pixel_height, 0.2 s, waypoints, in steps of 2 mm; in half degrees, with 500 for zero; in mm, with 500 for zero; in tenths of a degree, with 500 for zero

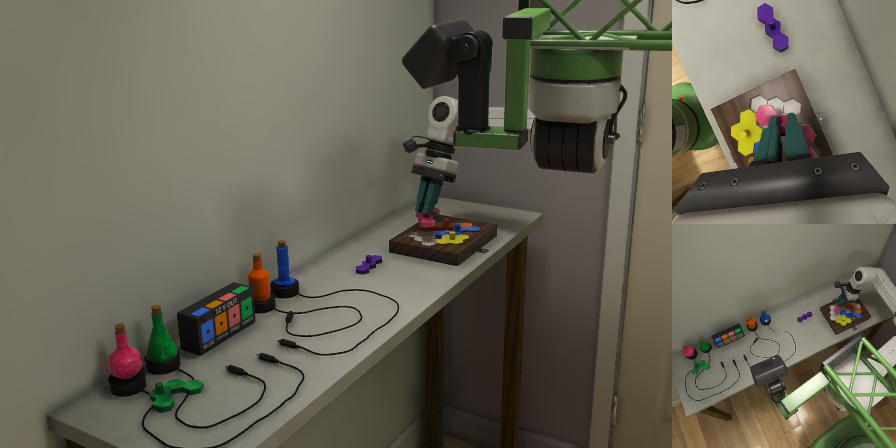R 184 592 1745, -27 93 -24, -67 0 74, 12. Base. Camera 1484, -1 34 94, 100 4 0

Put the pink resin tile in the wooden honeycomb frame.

R422210446500477500488 B500500500
